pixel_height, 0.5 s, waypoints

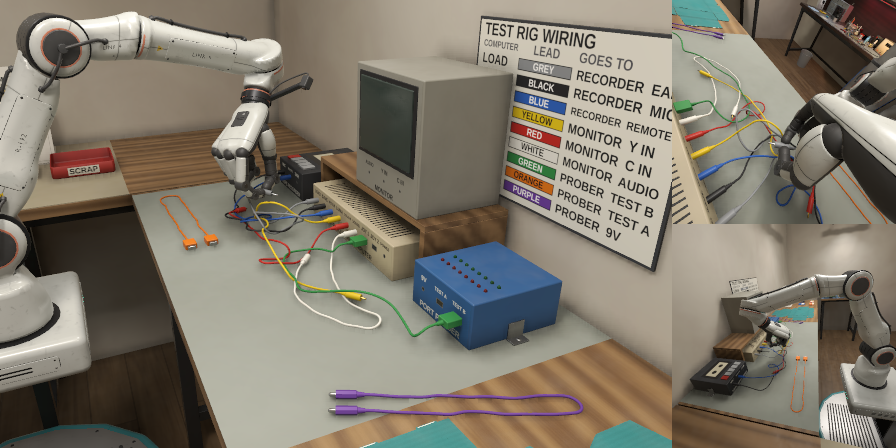R -153 434 1135, 22 98 -4, -52 8 -85, 0, tips 23 53 154, 26 78 156, 9 64 89, -14 61 79, -31 60 72. Base. Camera 519, 0 40 92, 100 0 0

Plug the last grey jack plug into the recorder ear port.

R264181077502436491500t505523487i505479486m500500500r499500499l501500500 B500500500
